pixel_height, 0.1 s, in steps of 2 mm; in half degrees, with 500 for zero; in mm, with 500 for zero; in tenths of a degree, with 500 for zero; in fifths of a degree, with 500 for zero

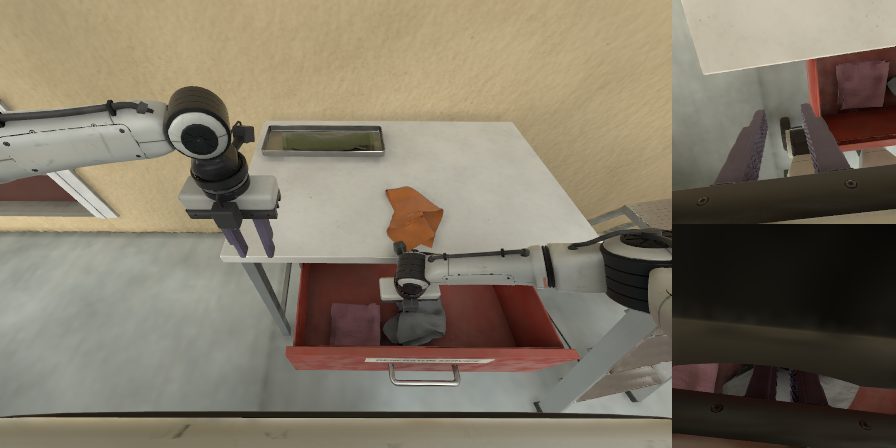R 189 702 264, 15 98 11, 99 -15 -2, 12. L -151 416 264, 0 100 0, 100 0 -1, 41. Base. Head 0 52. Camera 1328, 0 79 62, 100 0 0

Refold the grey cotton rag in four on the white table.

R404305312500500500494 L256248456 B500500500 E500501
